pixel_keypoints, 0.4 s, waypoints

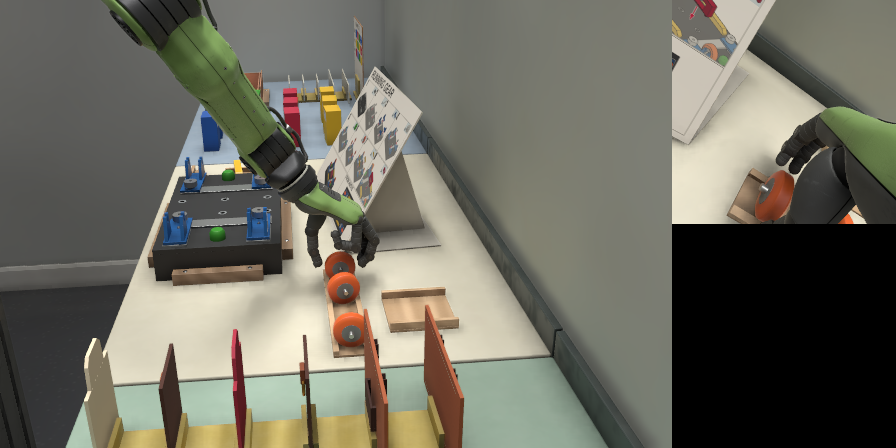R 6 55 1195, 3 92 39, 100 -6 5, 56, tips 15 12 124, 24 82 126, 7 83 125, -10 40 66. Base. Camera 566, -3 -92 -39

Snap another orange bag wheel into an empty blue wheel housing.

R500447501482552501524548501t500505500i499496499m500495500r500500500
